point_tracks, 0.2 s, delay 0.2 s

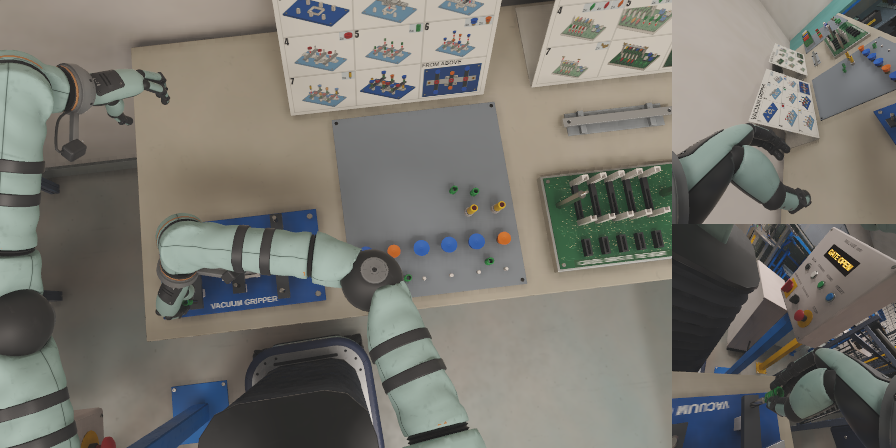R -274 142 926, 1 17 99, -59 80 -13, 6, tips 13 28 104, 20 47 106, 5 46 105. L -297 -180 789, 1 17 99, -79 61 -10, 50, tips 13 -8 105, 20 -71 106, 5 -71 106. Base. Camera 1042, 0 -17 -99
0: (161.7, 299.7, 0.808)
1: (188.8, 295.1, 0.928)
2: (179.9, 306.6, 0.924)
3: (0.013, 0.028, 0.104)
4: (0.020, 0.047, 0.106)
5: (0.005, 0.046, 0.105)
10: (109.2, 71.1, 0.671)
11: (124.8, 120.0, 0.786)
12: (161.9, 93.5, 0.793)
13: (0.013, -0.008, 0.105)
14: (0.020, -0.071, 0.106)
15: (0.005, -0.071, 0.106)
base: (0.000, 0.000, 0.000)

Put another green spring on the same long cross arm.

0: (163.8, 298.5, 0.815)
1: (189.4, 295.4, 0.934)
2: (182.5, 304.3, 0.932)
3: (0.016, 0.036, 0.102)
4: (0.019, 0.040, 0.104)
5: (0.005, 0.045, 0.105)
10: (109.5, 71.1, 0.671)
11: (124.9, 119.9, 0.786)
12: (162.1, 93.5, 0.793)
14: (0.020, -0.071, 0.105)
